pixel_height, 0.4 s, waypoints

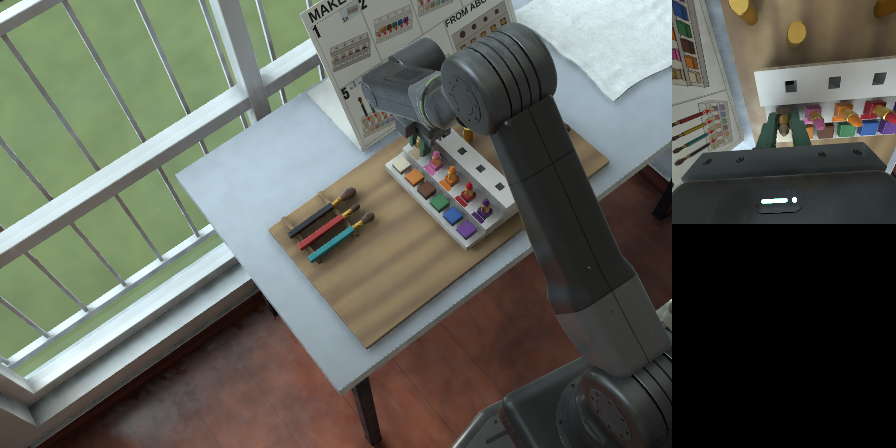R 38 1190 798, 0 100 0, 61 0 -79, 19. Base. Camera 1251, -9 88 47, 99 10 0

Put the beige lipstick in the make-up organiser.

R419146055500500500481 B500500500
